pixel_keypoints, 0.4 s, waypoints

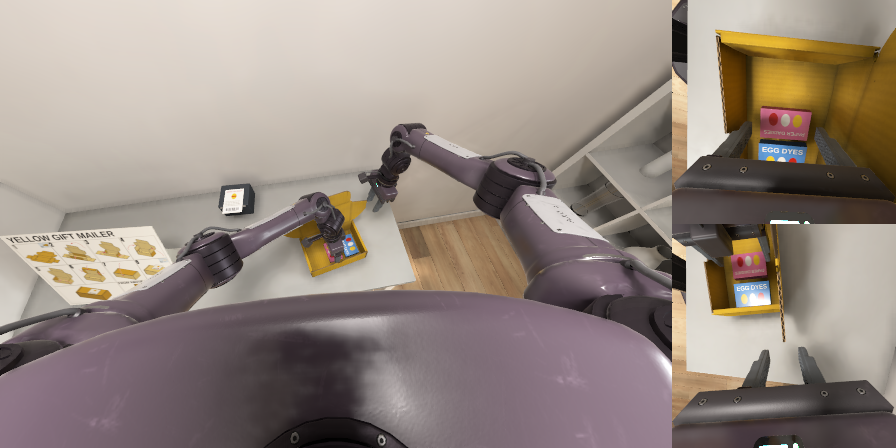R 136 -74 823, -19 54 82, -36 -82 45, 40. L -13 91 845, 1 46 89, -36 -83 43, 90. Base. Camera 841, 0 -46 -89

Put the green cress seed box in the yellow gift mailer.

R548435500539478500532459500 L483515404477517419494558415 B500500500
